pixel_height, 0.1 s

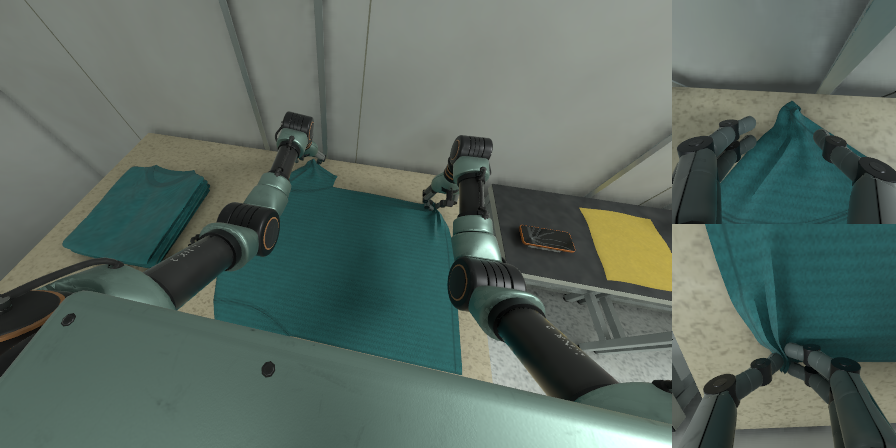R 318 614 463, 1 100 8, -98 -1 20, 1, tips 0 -9 143, 12 9 145, -12 10 145. L -104 600 660, -2 89 46, 98 11 -17, 63, tips 0 41 145, 12 -39 148, -12 -39 148. Base. Head 12 57. Camera 647, 0 84 54, 100 0 0

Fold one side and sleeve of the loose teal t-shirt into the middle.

R434204033500500500499t500523487i500482491m500481491 L307159046496500500504t500502500i500497500m500497500 B500500500
